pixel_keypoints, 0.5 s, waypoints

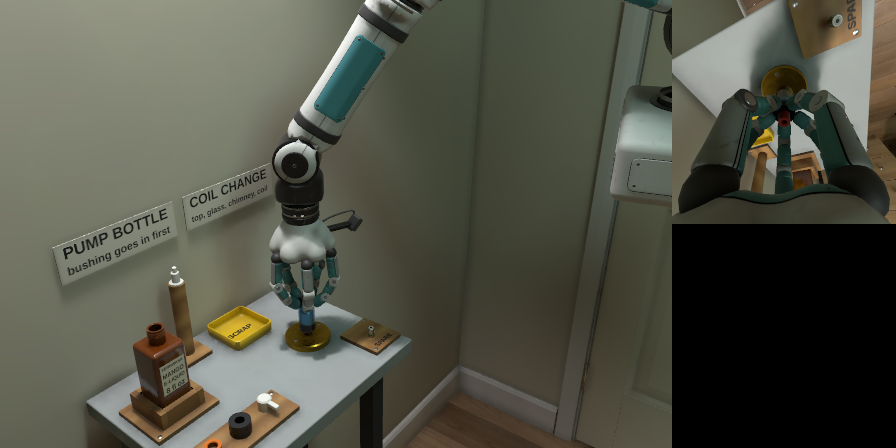R -52 125 1046, 3 90 43, -43 39 -81, 22, tips 0 -19 147, 18 -6 146, 12 16 146, -11 15 146, -18 -6 146. Camera 641, -3 -90 -43

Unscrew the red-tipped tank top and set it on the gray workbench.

R465513499464602493473613506t500509495i488502494m494491494r506491494l511504494
